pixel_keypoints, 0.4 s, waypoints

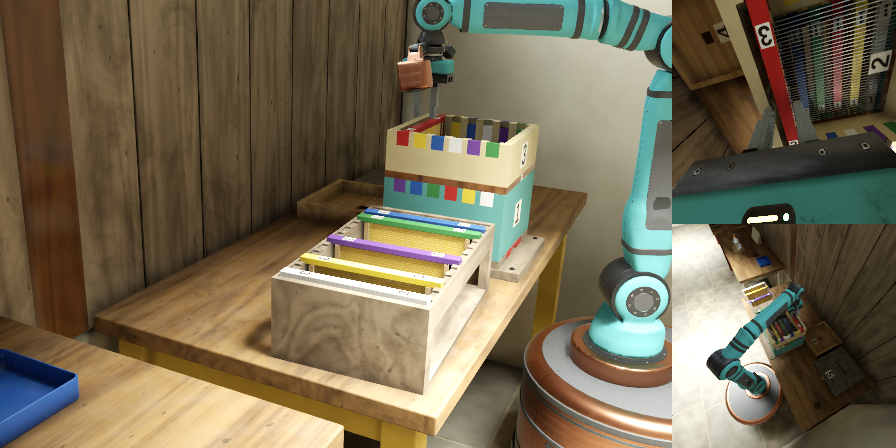R 207 -260 1686, -3 95 32, 89 17 -43, 27. Camera 609, 3 -95 -32

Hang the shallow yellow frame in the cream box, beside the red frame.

R588226456574308455595310459
